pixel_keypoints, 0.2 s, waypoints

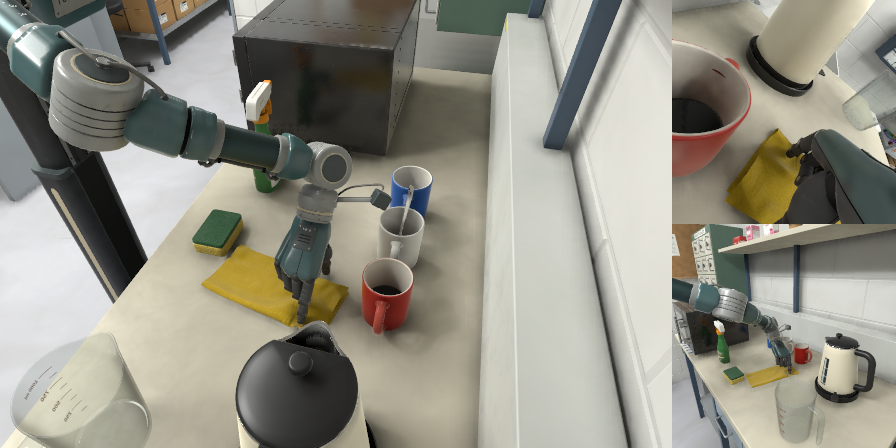R -38 118 759, 2 71 71, -36 67 -65, 65, tips 15 -8 124, 15 101 125, 6 44 74, -10 40 66, -22 39 60. Camera 621, -1 -73 -69

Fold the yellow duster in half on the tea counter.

R474532507486576501470622517t500500501i501487502m500500499r500500500l501500499
